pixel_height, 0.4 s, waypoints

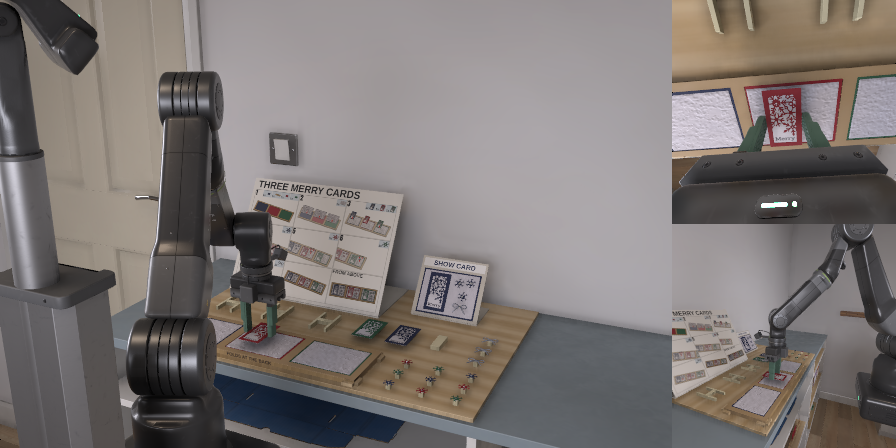R -176 707 1507, 0 100 0, 89 0 -45, 50. Base. Camera 756, 0 30 95, 100 2 0

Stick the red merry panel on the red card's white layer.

R253329045500500501499 B500500500
